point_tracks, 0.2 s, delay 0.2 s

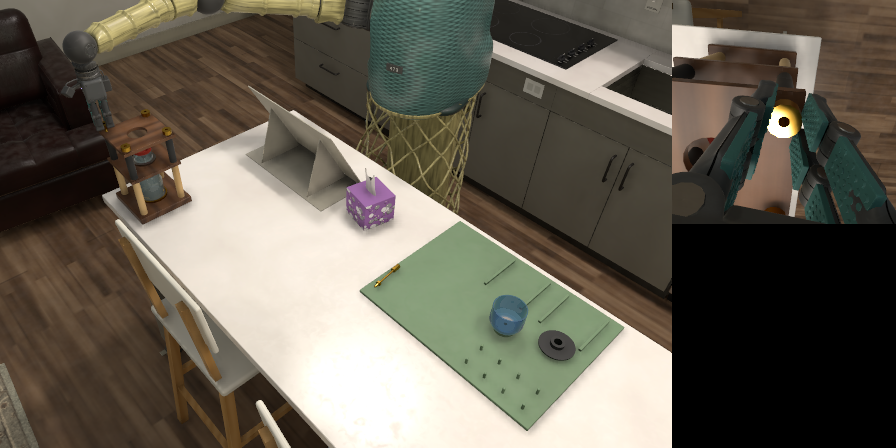R -692 -307 1731, 0 74 67, -49 -59 64, 23. Base. Camera 1250, 1 -74 -67
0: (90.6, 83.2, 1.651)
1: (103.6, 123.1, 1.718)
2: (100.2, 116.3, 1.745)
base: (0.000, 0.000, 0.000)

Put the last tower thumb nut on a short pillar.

0: (91.3, 85.2, 1.655)
1: (103.3, 123.0, 1.729)
2: (101.7, 119.8, 1.742)
